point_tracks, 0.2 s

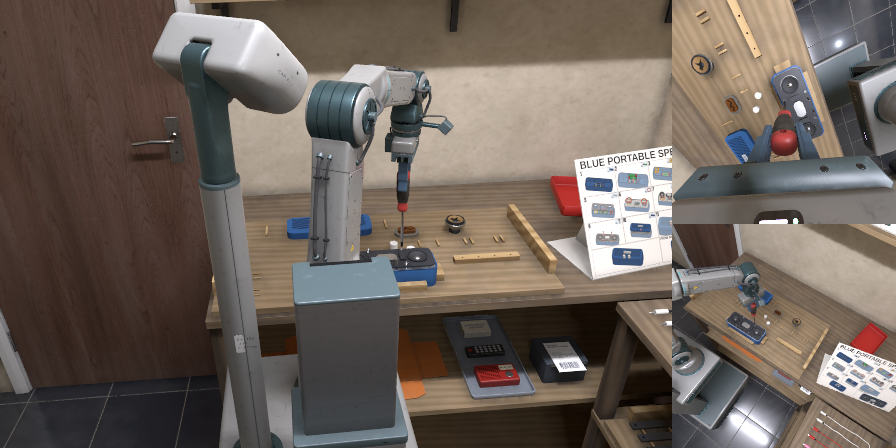R 158 -97 1291, 2 87 50, -25 49 -84, 31. Base. Camera 820, -2 -87 -49
0: (405.3, 132.3, 1.231)
1: (404.7, 176.7, 1.312)
2: (401.3, 186.0, 1.270)
base: (0.000, 0.000, 0.000)

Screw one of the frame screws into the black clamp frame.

0: (406.1, 132.6, 1.231)
1: (402.0, 179.8, 1.299)
2: (404.8, 183.5, 1.282)
